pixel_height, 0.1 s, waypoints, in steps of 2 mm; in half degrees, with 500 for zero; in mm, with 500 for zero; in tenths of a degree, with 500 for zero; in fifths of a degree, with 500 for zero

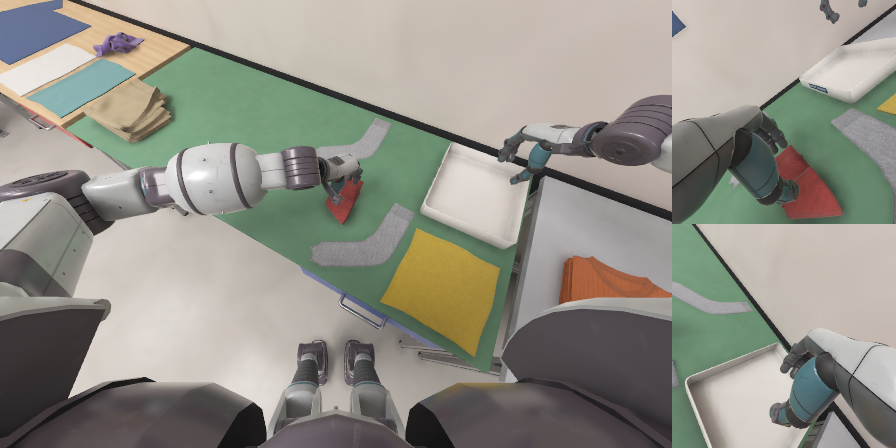R 481 487 423, 0 100 1, -1 -1 100, 55, tips 21 20 153, 30 96 155, 6 96 154. L 30 594 433, 9 99 10, -61 13 -78, 60, tips 21 -18 153, 30 -98 155, 6 -98 155. Base. Head 0 63. Camera 1514, 0 89 45, 100 0 0

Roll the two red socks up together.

R511166514500500500501t500500500i500501500m500500500 L344188459504503498499t500500500i500500500 B500500500
